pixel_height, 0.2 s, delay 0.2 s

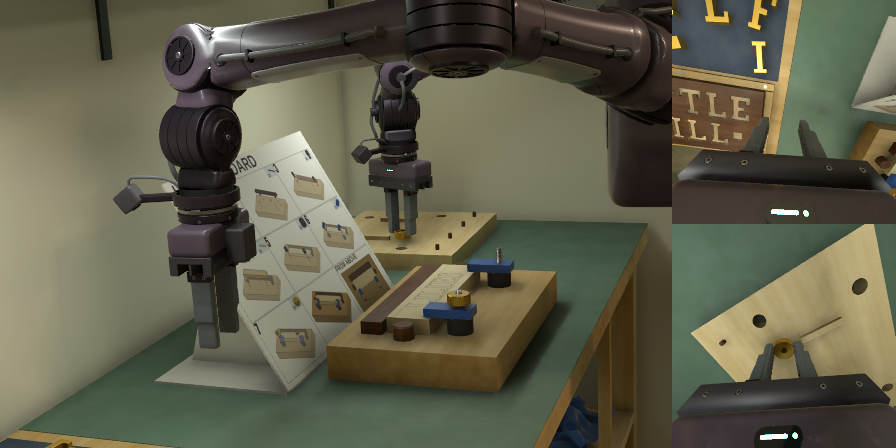R 88 457 1936, -1 100 1, -70 -1 71, 29. L -149 368 1140, 0 100 0, 30 0 95, 42. Base. Camera 514, -1 22 97, 100 6 0

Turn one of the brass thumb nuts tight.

R411222072500473499472 L228325145500502500500 B500500500
